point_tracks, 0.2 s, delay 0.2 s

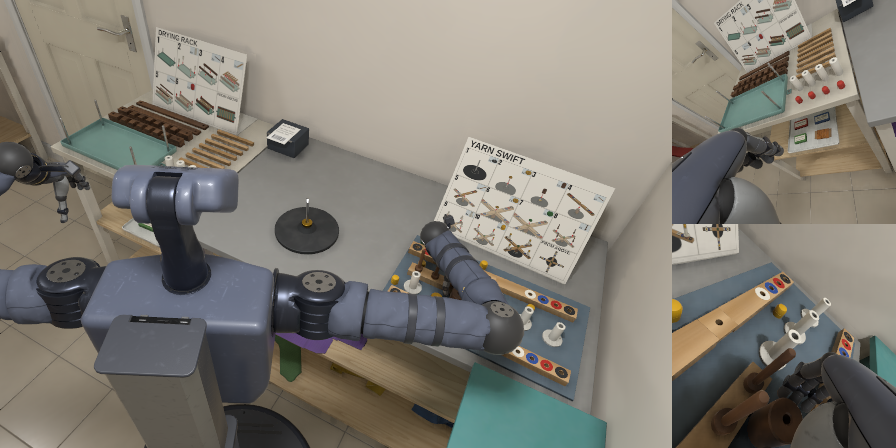R 328 190 1221, -7 71 70, 93 30 -21, 50, tips 15 14 124, 21 79 126, 4 79 125, -13 80 122, -28 81 109. L -630 -55 1102, -7 72 69, -1 69 -72, 96, tips 15 12 123, 21 -106 124, 4 -106 125, -13 -107 122, -28 -104 102. Base. Camera 1009, 7 -72 -69
0: (470.4, 265.0, 1.137)
1: (445.2, 290.0, 1.228)
2: (471.0, 298.6, 1.213)
3: (0.015, 0.014, 0.124)
4: (0.021, 0.079, 0.126)
5: (0.004, 0.079, 0.125)
6: (-0.013, 0.080, 0.122)
7: (-0.028, 0.081, 0.109)
10: (55.5, 159.6, 1.019)
11: (62.7, 216.6, 1.060)
12: (83.1, 184.9, 1.144)
13: (0.015, 0.012, 0.123)
14: (0.021, -0.106, 0.124)
15: (0.004, -0.106, 0.125)
16: (-0.013, -0.107, 0.122)
17: (-0.028, -0.104, 0.102)
base: (0.000, 0.000, 0.000)

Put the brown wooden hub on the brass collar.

0: (470.1, 265.8, 1.139)
1: (447.4, 291.5, 1.229)
2: (468.2, 298.5, 1.217)
3: (0.015, 0.020, 0.124)
4: (0.021, 0.070, 0.126)
5: (0.004, 0.071, 0.125)
6: (-0.013, 0.072, 0.122)
7: (-0.028, 0.073, 0.109)
10: (55.4, 159.7, 1.019)
11: (62.6, 216.7, 1.060)
12: (83.0, 184.9, 1.144)
